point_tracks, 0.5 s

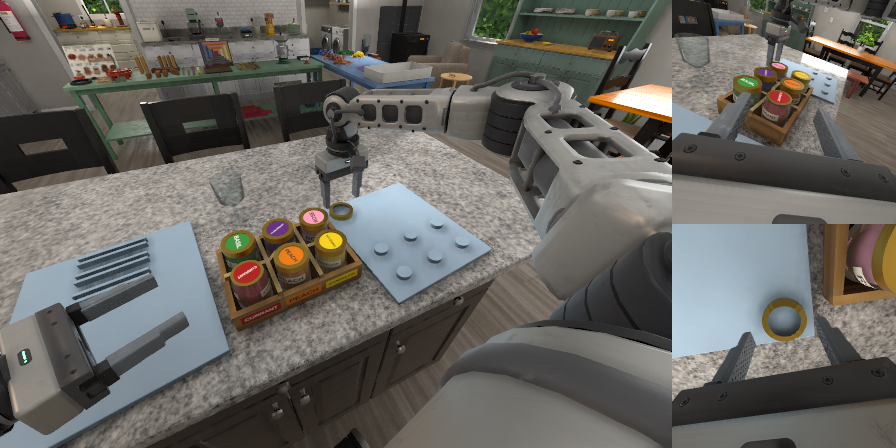R 14 -66 624, 0 75 67, -84 36 -40, 74. L -220 99 319, 63 -40 66, 77 42 -48, 77. Base. Head -35 42. Camera 425, 0 -75 -66
0: (341.3, 149.9, 0.544)
1: (356.2, 190.1, 0.642)
2: (323.9, 202.3, 0.605)
10: (18.9, 379.9, 0.240)
11: (176.7, 326.2, 0.296)
12: (142.6, 281.7, 0.343)
base: (0.000, 0.000, 0.000)
head: (-0.613, 0.727)

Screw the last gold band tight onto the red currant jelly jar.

0: (340.7, 161.1, 0.561)
1: (355.3, 198.6, 0.660)
2: (323.9, 211.0, 0.622)
10: (19.0, 380.2, 0.240)
11: (176.8, 326.2, 0.296)
12: (142.6, 281.8, 0.343)
